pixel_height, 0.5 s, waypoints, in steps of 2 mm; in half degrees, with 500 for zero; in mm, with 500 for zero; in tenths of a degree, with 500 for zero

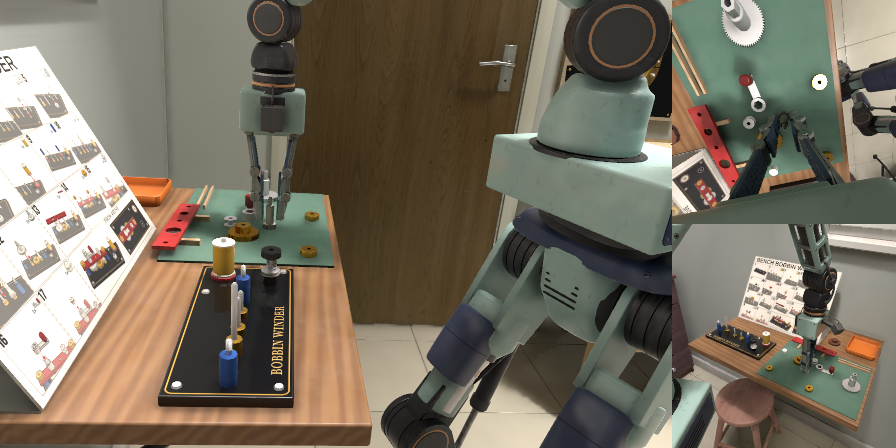R -84 294 845, 0 100 0, 100 0 7, 20. Base. Camera 1137, 3 35 94, 100 -7 0

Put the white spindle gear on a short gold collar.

R269198426500500500489 B500500500
